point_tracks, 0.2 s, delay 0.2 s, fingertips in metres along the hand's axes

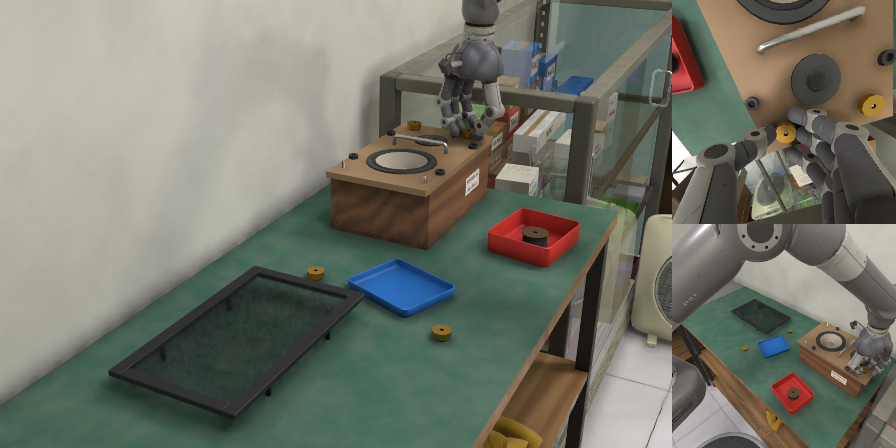R 269 -196 1731, -2 90 43, -63 -35 70, 25, tips 0 -22 176, 30 14 176, 0 26 179, -30 15 177. Base. Camera 683, -1 -91 -41
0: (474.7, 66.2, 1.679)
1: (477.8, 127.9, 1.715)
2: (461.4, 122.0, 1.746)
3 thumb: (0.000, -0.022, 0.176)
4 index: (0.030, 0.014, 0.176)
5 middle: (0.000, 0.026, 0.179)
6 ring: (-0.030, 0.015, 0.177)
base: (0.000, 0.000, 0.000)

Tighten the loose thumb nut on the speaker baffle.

0: (471.5, 66.5, 1.678)
1: (468.0, 127.5, 1.718)
2: (468.8, 122.5, 1.744)
3 thumb: (0.000, -0.013, 0.173)
5 middle: (0.000, 0.017, 0.176)
6 ring: (-0.030, 0.016, 0.176)
